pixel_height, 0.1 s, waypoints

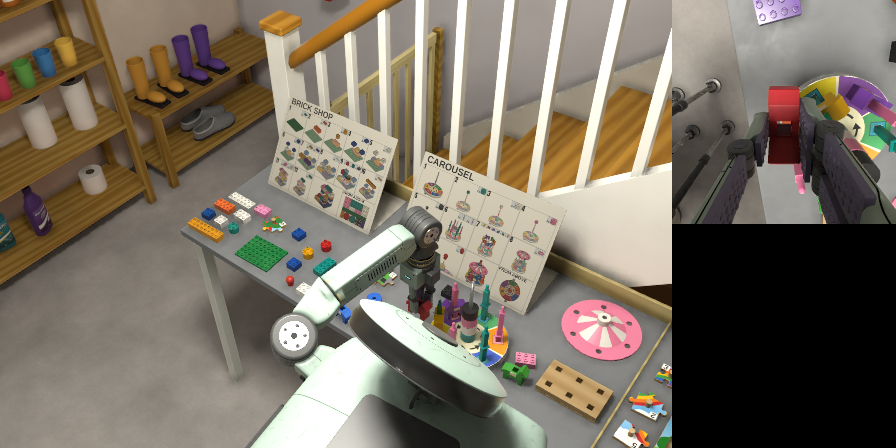R 117 1272 1109, 0 100 1, 71 -1 70, 23. Base. Camera 1448, -4 67 74, 100 6 0

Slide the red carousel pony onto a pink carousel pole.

R450304209499491500492 B500500500
